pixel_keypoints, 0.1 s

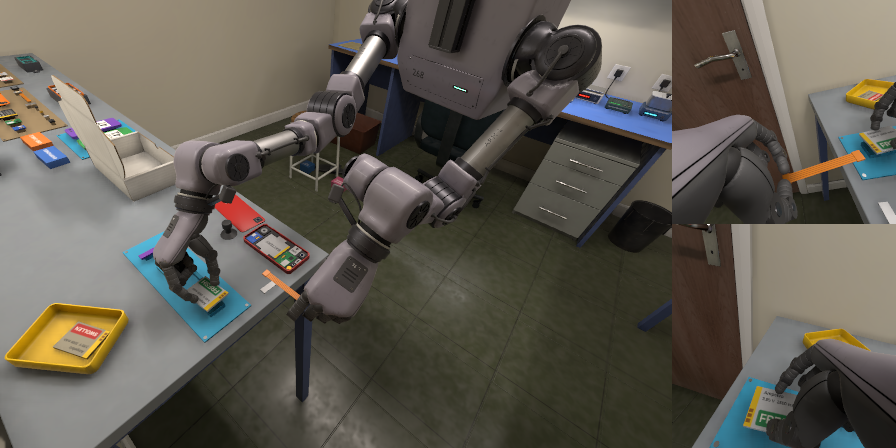R -241 114 556, 27 86 44, -69 49 -53, 17, tips 14 24 124, 22 68 126, 5 45 62, -12 43 56, -28 40 51. L -48 130 496, -41 56 72, 43 -58 70, 1, tips 16 -36 108, 22 -57 110, 5 -46 62, -12 -43 56, -28 -41 51. Base. Camera 521, 8 -74 -67

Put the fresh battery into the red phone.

R331509499371587492360598506t502513497i499487496m500500500r500500500l500499501 L500569500471614497467625503t501495498i500505497m500500500r500500500l500500500
